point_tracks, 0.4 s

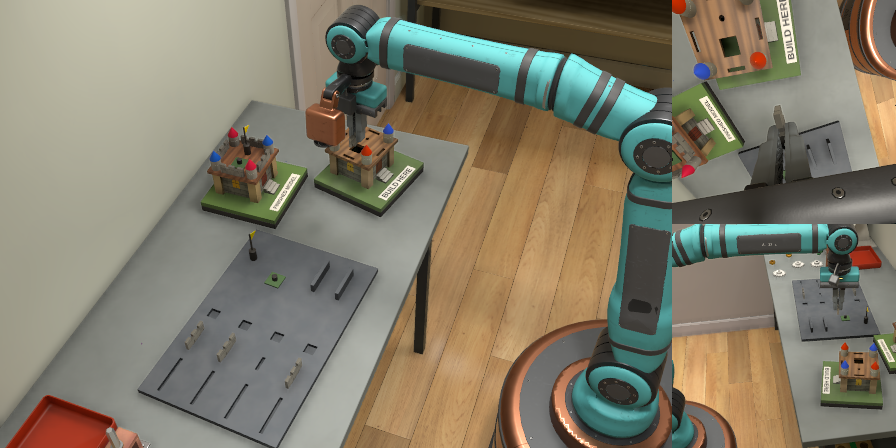R 42 -180 1558, 4 71 70, 84 35 -40, 5. Camera 1214, -4 -70 -71
0: (354.8, 82.1, 1.473)
1: (350.8, 130.7, 1.563)
2: (361.5, 134.5, 1.553)

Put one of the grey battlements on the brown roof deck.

0: (376.1, 66.8, 1.554)
1: (372.5, 113.8, 1.644)
2: (380.8, 116.9, 1.635)
